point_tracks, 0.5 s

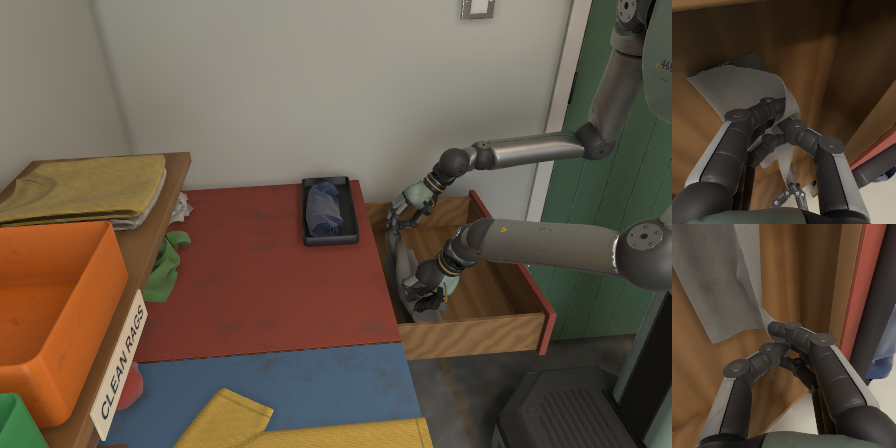R 159 4 1358, -61 69 39, -79 -48 -38, 0, tips 0 -4 144, 23 -8 143, 0 9 150, -23 -3 144. L 179 173 1150, -38 58 72, -91 -39 -17, 0, tips 0 1 142, 23 2 143, 0 -13 149, -23 2 143. Base. Camera 1511, -3 -84 -54
0: (423.0, 193.4, 1.311)
1: (395.9, 226.2, 1.362)
2: (390.4, 222.7, 1.354)
3: (0.000, -0.004, 0.144)
4: (0.023, -0.008, 0.143)
5: (0.000, 0.009, 0.150)
6: (-0.023, -0.003, 0.144)
10: (439.6, 271.0, 1.064)
11: (408.1, 295.8, 1.148)
12: (415.7, 298.9, 1.152)
13: (0.000, 0.001, 0.142)
14: (0.023, 0.002, 0.143)
15: (0.000, -0.013, 0.149)
16: (-0.023, 0.002, 0.143)
base: (0.000, 0.000, 0.000)

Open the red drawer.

0: (415.8, 199.2, 1.319)
1: (389.6, 231.8, 1.371)
2: (384.1, 228.4, 1.363)
3: (0.000, 0.011, 0.136)
5: (0.000, -0.008, 0.142)
6: (-0.023, -0.004, 0.143)
10: (429.7, 270.8, 1.083)
11: (399.9, 300.8, 1.157)
12: (407.5, 304.2, 1.159)
13: (0.000, -0.009, 0.136)
14: (0.023, 0.001, 0.143)
15: (0.000, 0.004, 0.142)
